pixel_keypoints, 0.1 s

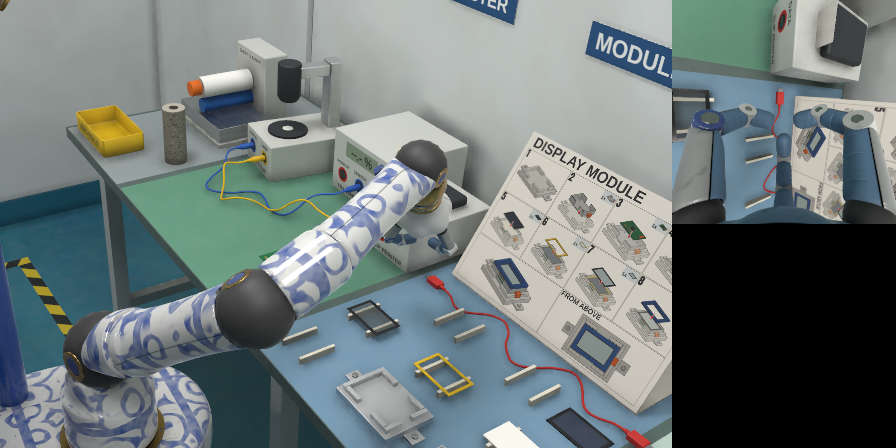R 149 21 1350, 12 41 91, 96 -28 0, 24, tips 0 -20 133, 17 10 133, -17 10 133. Base. Camera 847, 6 -85 -52

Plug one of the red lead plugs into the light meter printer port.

R599484508580535506606519510t500500500i500500500m499500500 B500500500
